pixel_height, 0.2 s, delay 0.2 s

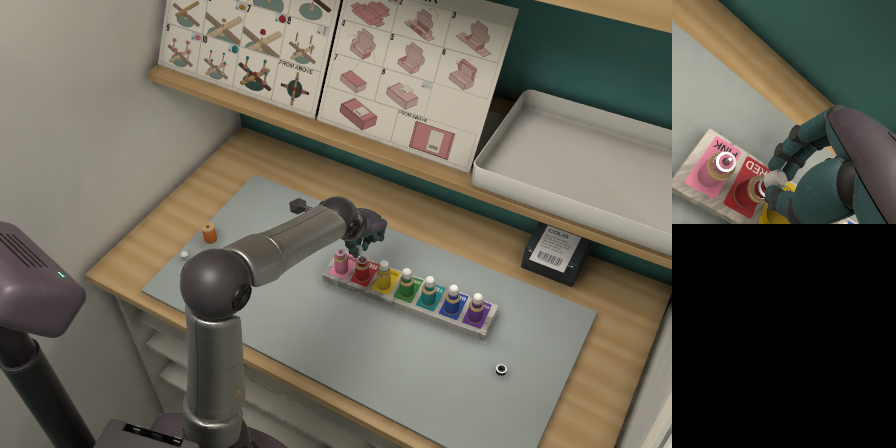R -2 1150 1027, 0 100 0, 45 0 89, 10, tips 15 33 124, 23 59 125, 7 58 125, -10 43 56, -22 42 51. Base. Camera 1277, -3 72 69, 100 4 0

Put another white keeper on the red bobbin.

R361247126500501499490t500509498i500496499m500495498r500500500l501499500 B500500500
